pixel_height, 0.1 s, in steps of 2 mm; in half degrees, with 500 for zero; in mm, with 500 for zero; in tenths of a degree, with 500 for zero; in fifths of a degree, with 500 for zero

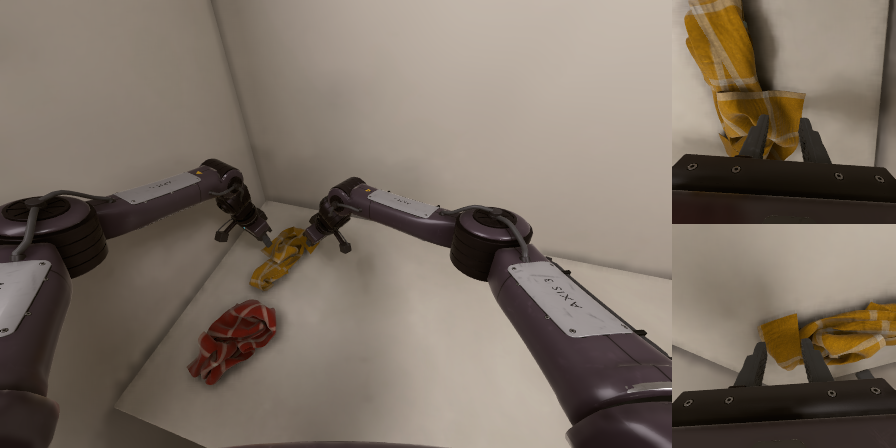R -67 601 511, -32 89 33, -72 0 -70, 40. L -234 599 505, 13 98 16, -78 0 62, 35. Base. Head 0 46. Camera 1472, 0 72 69, 100 0 0

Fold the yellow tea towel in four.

R312238429502486503500 L264241429500503500500 B500500500 E500501
